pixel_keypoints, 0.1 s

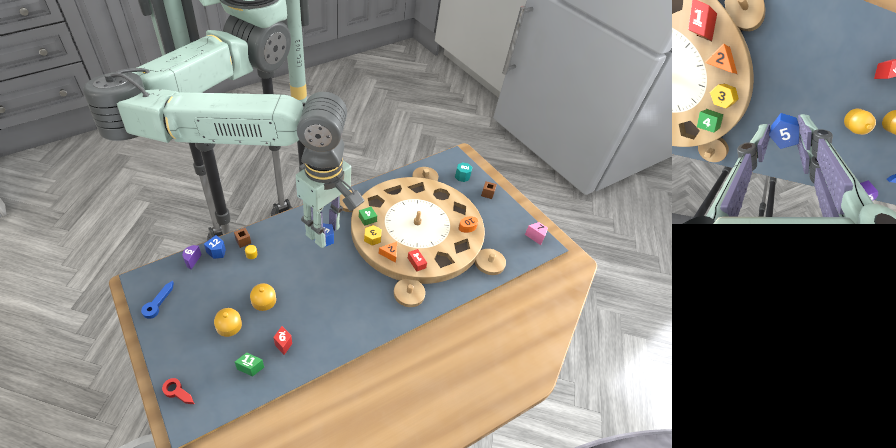R -21 7 954, 0 66 75, -72 52 -46, 35. Base. Camera 838, 0 -66 -75

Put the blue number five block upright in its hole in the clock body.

R512402542520465533500477545
